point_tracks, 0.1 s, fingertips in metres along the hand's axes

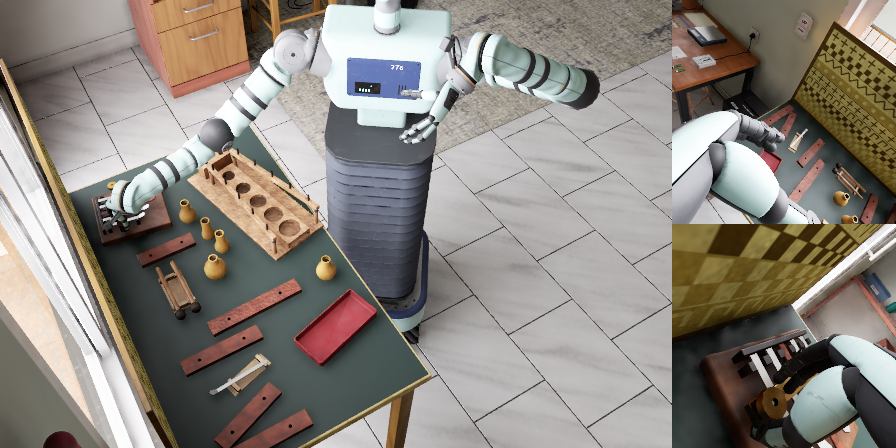R -600 -6 1891, 1 63 78, -69 -56 46, 37, tips 13 14 104, 18 64 105, 3 64 105. L 143 -224 1394, -83 12 55, 3 -97 25, 81, tips 13 10 103, 18 -89 104, 3 -89 105. Base. Camera 1535, -1 -62 -78
0: (108.5, 192.5, 1.797)
1: (125.8, 226.7, 1.877)
2: (114.6, 215.2, 1.904)
3 thumb: (0.013, 0.014, 0.104)
4 index: (0.018, 0.064, 0.105)
5 middle: (0.003, 0.064, 0.105)
10: (458.3, 101.9, 1.328)
11: (404.5, 91.9, 1.407)
12: (404.1, 137.2, 1.381)
13 thumb: (0.013, 0.010, 0.103)
14 index: (0.018, -0.089, 0.104)
15 middle: (0.003, -0.089, 0.105)
base: (0.000, 0.000, 0.000)

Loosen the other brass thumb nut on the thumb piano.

0: (108.8, 192.5, 1.797)
1: (126.1, 226.7, 1.878)
2: (114.9, 215.2, 1.904)
10: (458.5, 102.1, 1.328)
11: (404.6, 92.1, 1.407)
12: (404.2, 137.3, 1.381)
